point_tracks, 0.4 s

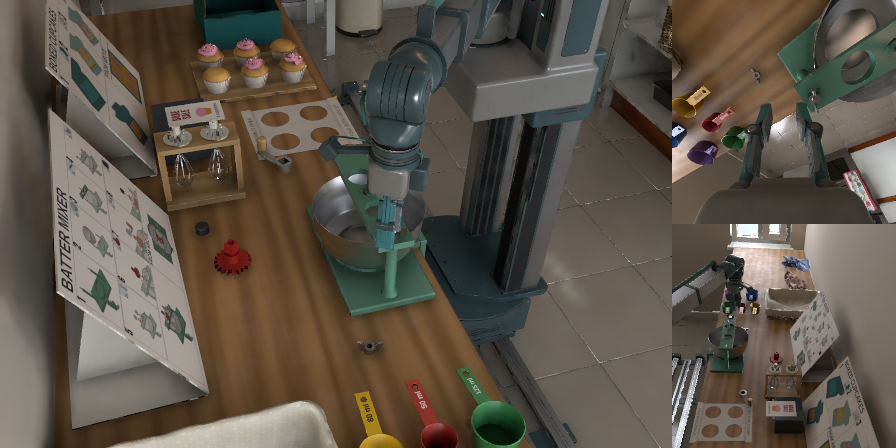R 76 8 1055, -1 76 65, 29 -62 73, 31. Base. Camera 885, 1 -76 -65
0: (392.9, 161.3, 0.977)
1: (383.4, 240.1, 1.036)
2: (392.0, 218.0, 1.073)
base: (0.000, 0.000, 0.000)

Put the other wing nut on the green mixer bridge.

0: (377.3, 244.4, 0.987)
1: (373.8, 318.0, 1.046)
2: (373.3, 292.1, 1.085)
